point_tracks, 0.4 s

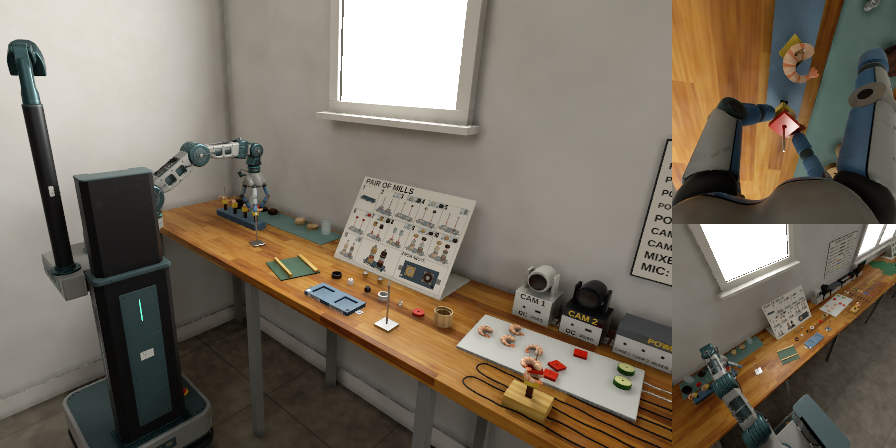R -388 -94 2046, -2 94 33, 99 -3 16, 40, tips 0 -29 157, 115 0 145, 0 30 157, -115 0 145. Base. Camera 1558, 2 -94 -33
0: (253.4, 179.0, 2.006)
1: (248.0, 203.6, 2.041)
2: (260.8, 203.2, 2.051)
3: (0.000, -0.029, 0.157)
4: (0.115, 0.000, 0.145)
5: (0.000, 0.030, 0.157)
6: (-0.115, 0.000, 0.145)
base: (0.000, 0.000, 0.000)

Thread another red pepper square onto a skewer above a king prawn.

0: (253.2, 175.6, 1.997)
1: (247.6, 200.3, 2.032)
2: (260.8, 200.1, 2.041)
3: (0.000, -0.030, 0.157)
4: (0.124, 0.000, 0.139)
5: (0.000, 0.031, 0.157)
6: (-0.124, 0.000, 0.138)
